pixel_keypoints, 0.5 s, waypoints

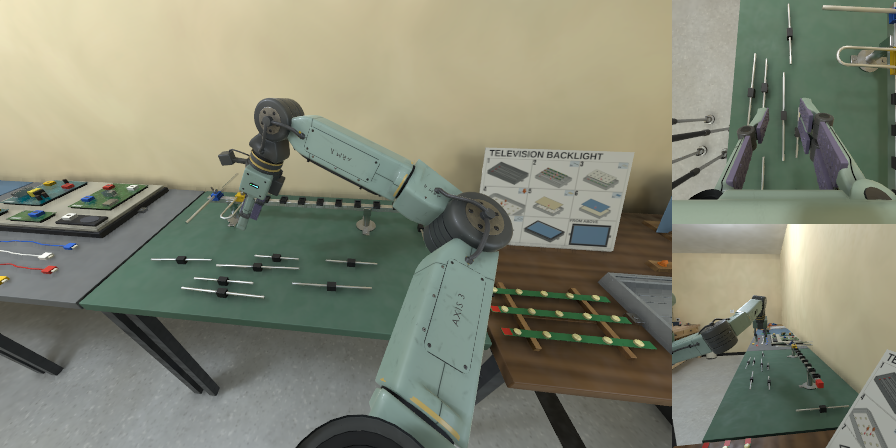R -213 -17 536, -47 69 55, 5 -60 79, 39. Base. Camera 500, 0 -79 -61

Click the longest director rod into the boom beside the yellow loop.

R425428500 B500489500
